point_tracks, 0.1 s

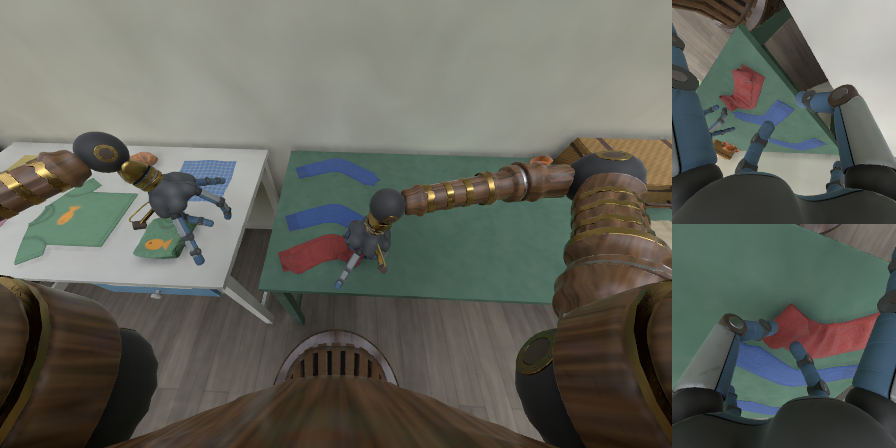R 83 93 766, -13 48 87, -83 -53 17, 32, tips 0 -26 178, 146 0 157, 0 26 179, -146 0 157. L -364 -16 683, 43 47 77, -90 30 32, 51, tips 0 35 179, 146 0 157, 0 -35 179, -146 0 158. Base. Head 0 56. Camera 1549, 0 -56 -83
0: (368.3, 235.0, 0.662)
1: (365.8, 254.4, 0.761)
2: (352.9, 246.0, 0.770)
3: (0.000, -0.026, 0.178)
4: (0.146, 0.000, 0.157)
5: (0.000, 0.026, 0.179)
6: (-0.146, 0.000, 0.157)
10: (177.6, 195.5, 0.591)
11: (207.5, 221.3, 0.695)
12: (224.4, 214.1, 0.672)
13: (0.000, 0.035, 0.179)
14: (0.146, 0.000, 0.157)
15: (0.000, -0.035, 0.179)
16: (-0.146, 0.000, 0.158)
base: (0.000, 0.000, 0.000)
head: (0.005, 0.979)

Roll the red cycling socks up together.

0: (369.3, 237.3, 0.670)
1: (366.0, 256.0, 0.770)
2: (353.3, 247.6, 0.778)
3: (0.000, -0.025, 0.178)
4: (0.146, 0.000, 0.158)
13: (0.000, 0.036, 0.179)
14: (0.146, 0.000, 0.158)
15: (0.000, -0.035, 0.178)
